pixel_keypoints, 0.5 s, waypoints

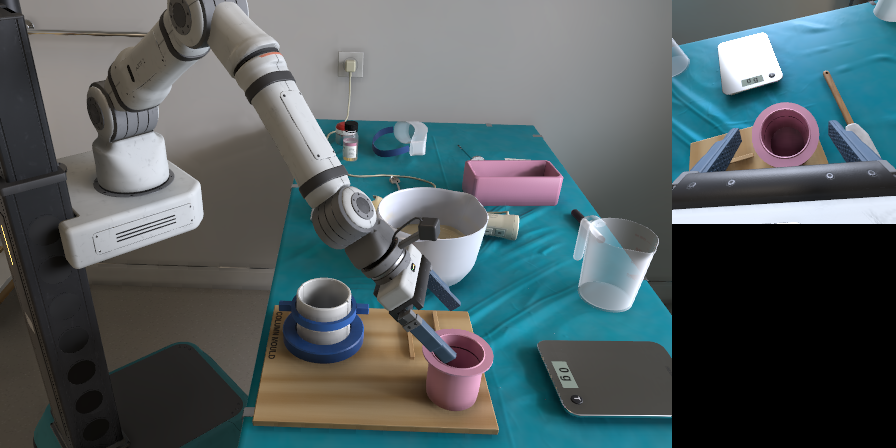R 163 148 877, 68 70 21, -23 48 -85, 110. Base. Camera 701, 2 -87 -49

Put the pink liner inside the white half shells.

R569612525623652525619740523
